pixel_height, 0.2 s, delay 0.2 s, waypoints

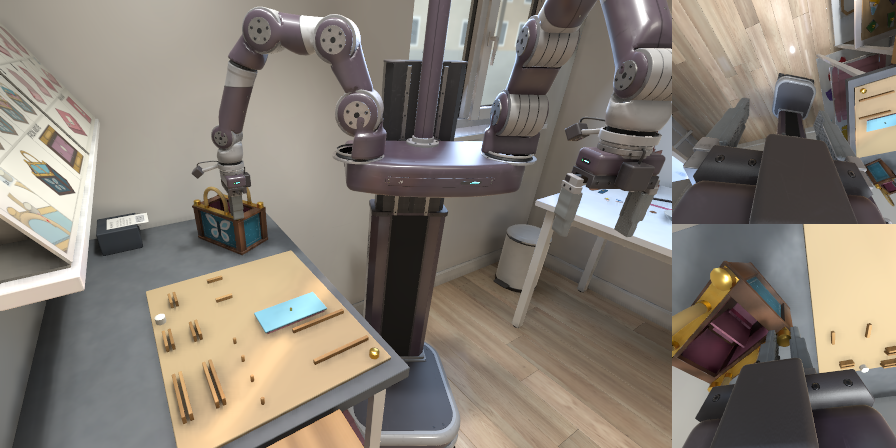R -282 438 927, 0 100 -1, 47 -1 -88, 20. L 416 254 502, 0 100 0, -100 0 -1, 94. Base. Camera 578, 1 45 89, 100 -1 0

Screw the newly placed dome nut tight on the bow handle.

R236212140500510500509 L593225325500500500500 B500500500
